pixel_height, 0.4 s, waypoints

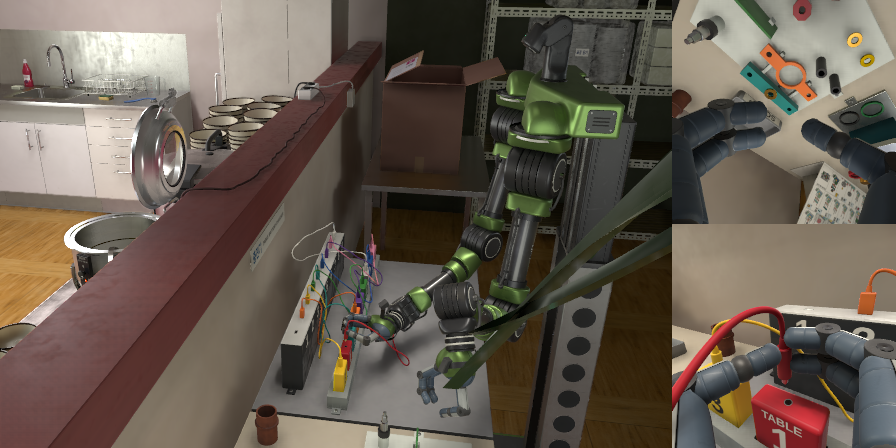R 30 947 1474, -93 -11 -35, -35 -6 94, 3, tips 0 -11 126, 12 9 130, -12 10 130. L 215 864 1046, -32 95 -5, 51 13 -85, 26, tips 0 22 130, 12 -21 131, -12 -21 131. Base. Camera 1097, 0 39 92, 100 -1 0

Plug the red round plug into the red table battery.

R344334135500500500497t500511493i500490494m500489494 L434408233500500500499t500501501i500500500m500501500 B500500500
